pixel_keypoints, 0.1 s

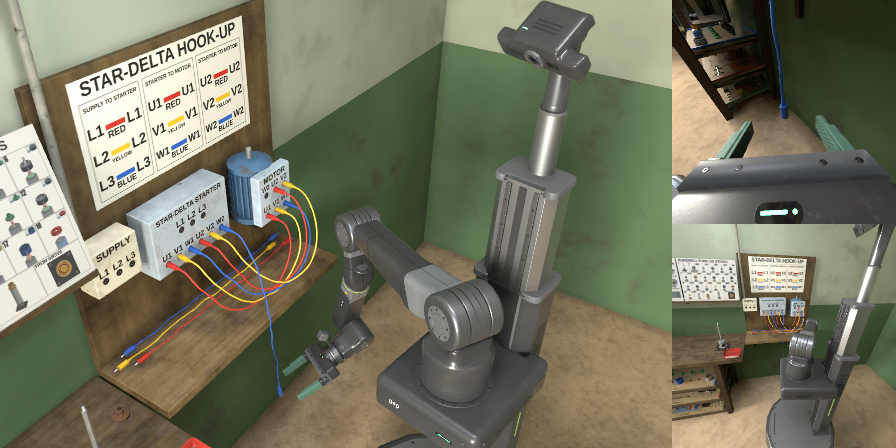R -117 449 1849, -81 58 -10, -45 -51 73, 90. Base. Camera 1903, 0 -82 -57

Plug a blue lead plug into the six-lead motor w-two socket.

R490700503463758503448718503 B500500500
